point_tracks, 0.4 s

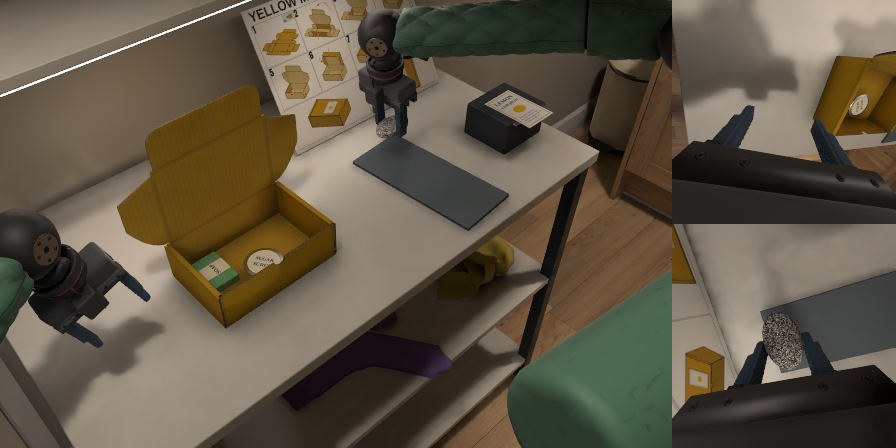R 110 -200 1314, 13 65 75, 67 50 -55, 48. L -313 132 942, 28 51 81, 69 -70 20, 80. Camera 841, -3 -72 -69
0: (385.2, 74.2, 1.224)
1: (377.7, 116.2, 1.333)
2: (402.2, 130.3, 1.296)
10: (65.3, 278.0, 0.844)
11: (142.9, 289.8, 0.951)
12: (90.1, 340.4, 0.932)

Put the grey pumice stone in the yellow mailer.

0: (376.1, 77.2, 1.184)
1: (367.6, 121.6, 1.290)
2: (393.7, 132.7, 1.261)
10: (65.5, 277.7, 0.845)
11: (143.1, 289.6, 0.952)
12: (90.4, 340.2, 0.932)
